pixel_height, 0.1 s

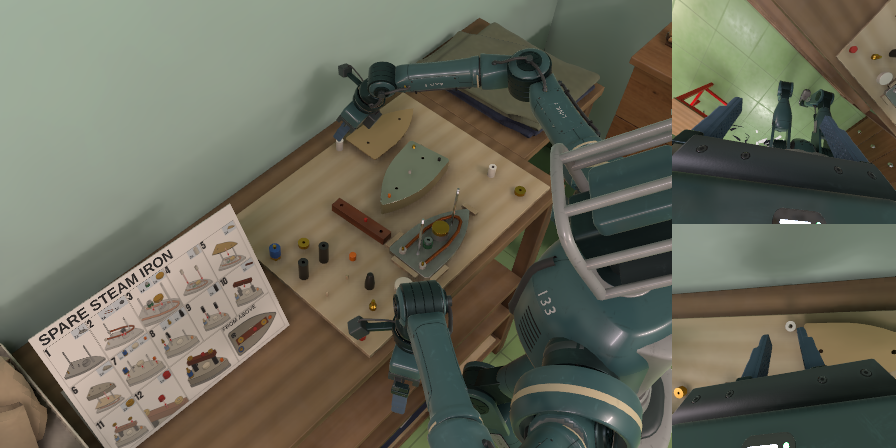R 22 1269 1252, -38 91 19, 56 6 83, 36. L 117 1095 543, 0 100 0, 30 0 95, 110. Base. Camera 1361, 0 79 61, 100 0 0

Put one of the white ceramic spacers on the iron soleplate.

R341128082508471505500 L407372266
